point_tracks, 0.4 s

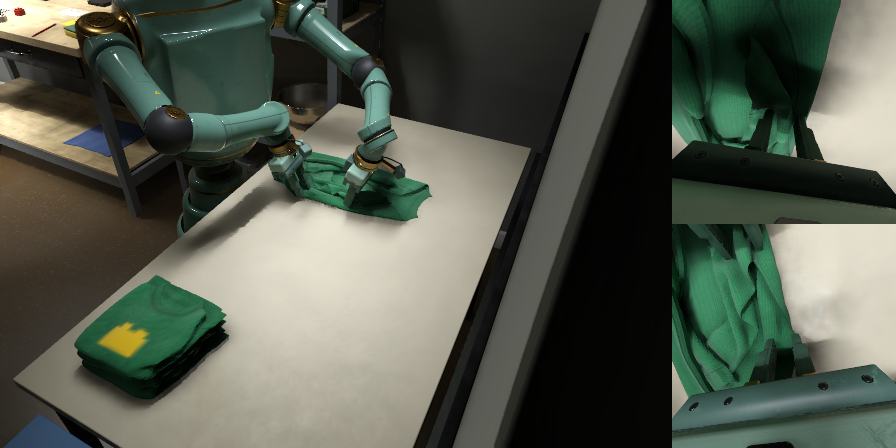R -89 -93 1284, 32 76 57, -46 65 -61, 23. L 40 -70 1251, -26 64 73, -46 58 -67, 29. Base. Camera 763, 1 -77 -63
0: (284.4, 150.1, 1.216)
1: (305.5, 183.3, 1.297)
2: (297.6, 192.9, 1.271)
10: (364.6, 162.3, 1.164)
11: (346.3, 201.1, 1.234)
12: (354.6, 190.8, 1.268)
base: (0.000, 0.000, 0.000)

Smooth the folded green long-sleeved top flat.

0: (284.3, 151.3, 1.218)
1: (305.3, 184.3, 1.299)
2: (297.4, 194.0, 1.273)
10: (364.7, 163.6, 1.167)
11: (346.5, 202.3, 1.237)
12: (354.7, 192.0, 1.271)
